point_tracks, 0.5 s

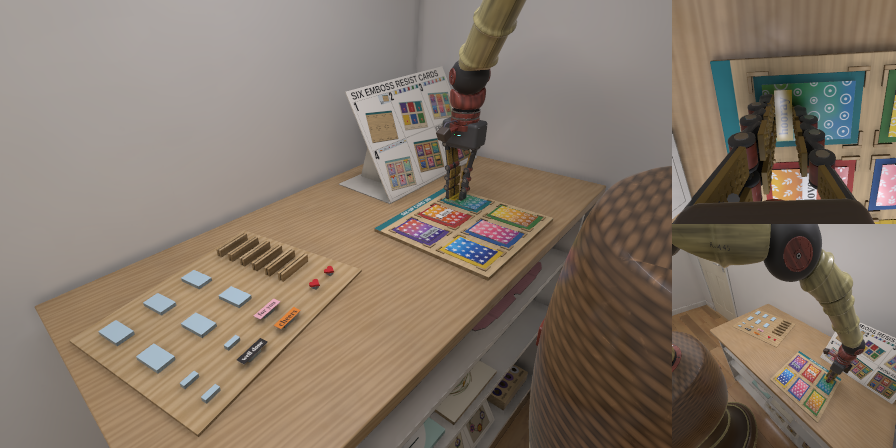R 305 -83 1044, 5 87 49, 69 32 -64, 16. Base. Camera 489, -5 -87 -49
0: (461.5, 143.7, 0.986)
1: (450.6, 188.0, 1.056)
2: (463.1, 191.8, 1.033)
base: (0.000, 0.000, 0.000)

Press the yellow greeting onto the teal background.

0: (461.7, 144.5, 0.987)
1: (448.1, 187.9, 1.062)
2: (466.1, 193.3, 1.029)
